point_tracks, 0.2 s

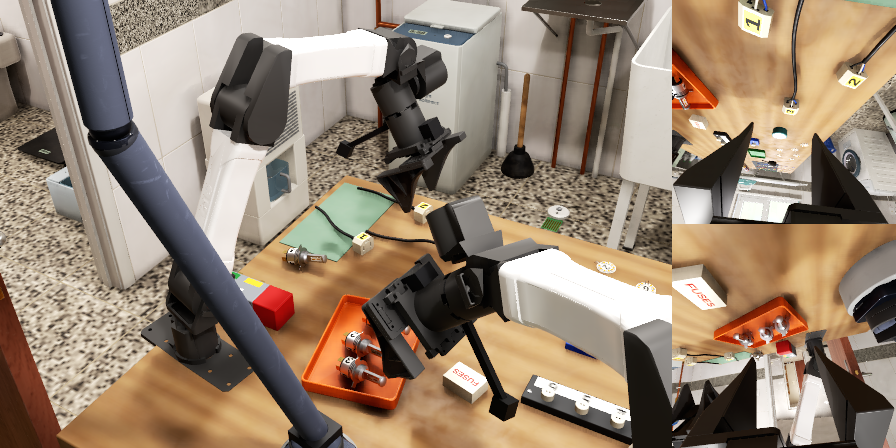R 92 162 932, -50 34 80, -65 45 -61, 75. L 134 -48 1233, 44 86 24, 59 -48 64, 75. Camera 779, -5 -82 -57
0: (471.9, 332.3, 0.837)
1: (431.1, 332.9, 0.961)
2: (385.9, 375.6, 0.904)
10: (385.3, 128.7, 1.204)
11: (431.3, 181.2, 1.264)
12: (401.0, 207.6, 1.202)

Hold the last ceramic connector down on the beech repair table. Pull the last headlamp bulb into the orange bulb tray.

done
